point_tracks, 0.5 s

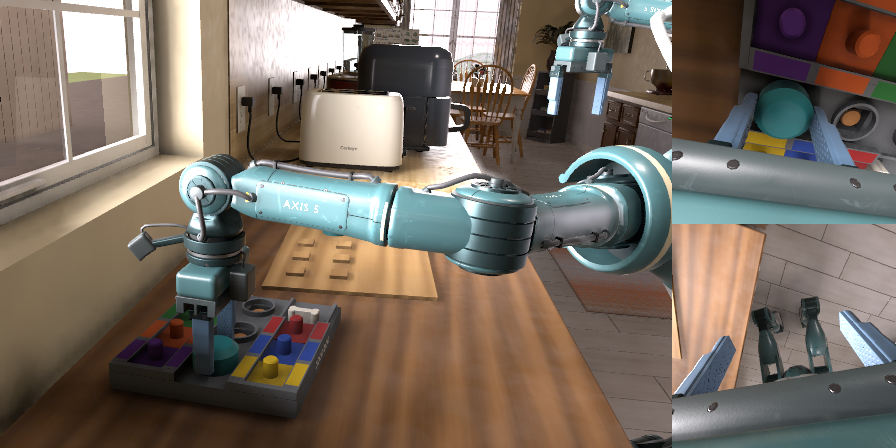R 495 -238 1227, -5 95 30, 92 -8 39, 110. L -147 154 726, -6 95 30, 20 -29 94, 55. Base. Camera 416, 4 -95 -30
0: (584.8, 47.0, 1.191)
1: (550.4, 107.6, 1.201)
2: (598.3, 107.5, 1.252)
10: (214.1, 257.4, 0.690)
11: (226.0, 334.9, 0.761)
12: (202.0, 364.6, 0.691)
base: (0.000, 0.000, 0.000)

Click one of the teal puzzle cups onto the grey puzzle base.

0: (583.5, 46.9, 1.190)
1: (549.3, 107.6, 1.201)
2: (597.3, 107.3, 1.251)
10: (213.2, 265.0, 0.695)
11: (224.5, 344.1, 0.759)
12: (204.7, 369.0, 0.701)
